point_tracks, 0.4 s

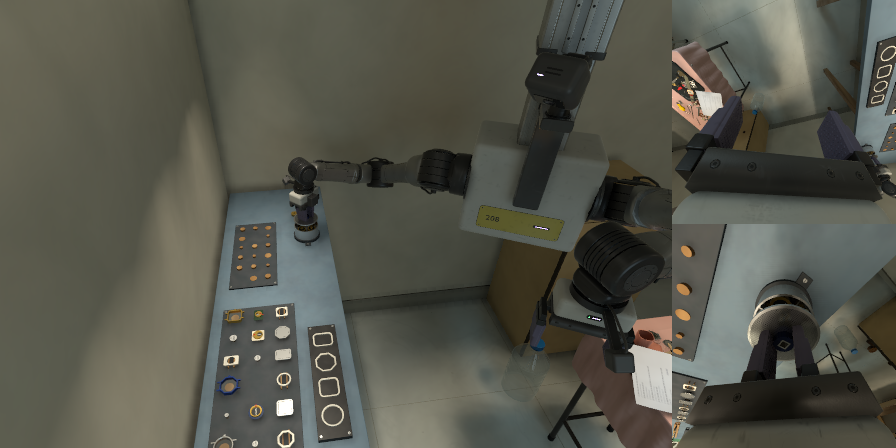R -106 -33 1418, 1 80 60, 62 -48 62, 23. L 366 183 629, 1 80 60, -93 -21 30, 94. Camera 914, -1 -80 -60
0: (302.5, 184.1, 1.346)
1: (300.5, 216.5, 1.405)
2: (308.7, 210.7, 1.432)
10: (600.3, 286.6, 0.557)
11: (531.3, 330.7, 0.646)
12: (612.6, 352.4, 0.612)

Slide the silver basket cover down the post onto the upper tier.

0: (302.7, 187.8, 1.355)
1: (301.1, 219.5, 1.415)
2: (308.5, 214.3, 1.439)
10: (600.3, 286.5, 0.557)
11: (531.4, 330.6, 0.646)
12: (612.7, 352.4, 0.612)
